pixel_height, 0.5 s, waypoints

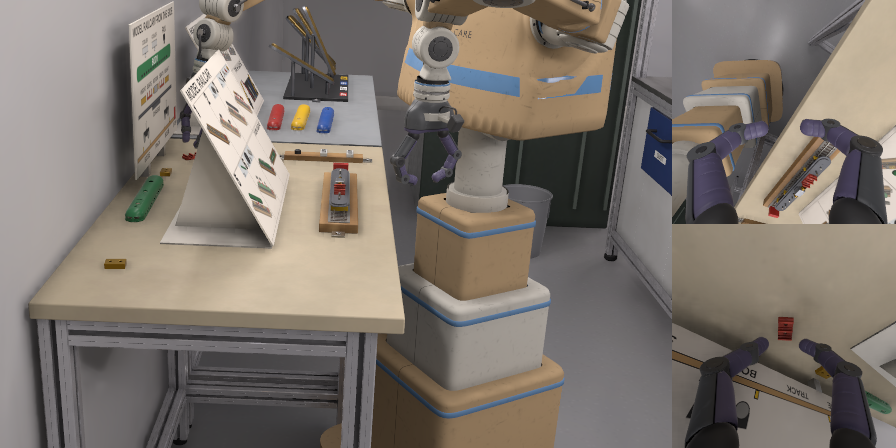R -305 504 1912, -20 97 -14, 59 0 -81, 35, tips 0 -26 146, 0 26 146. L 169 441 1432, 0 100 0, -87 0 -50, 33, tips 0 25 130, 0 -24 131. Base. Camera 548, 1 34 94, 100 -4 0

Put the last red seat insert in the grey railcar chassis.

R188151017500501500501t500500500i500500500 L423183107500500500500t500500500i500499500 B500500500
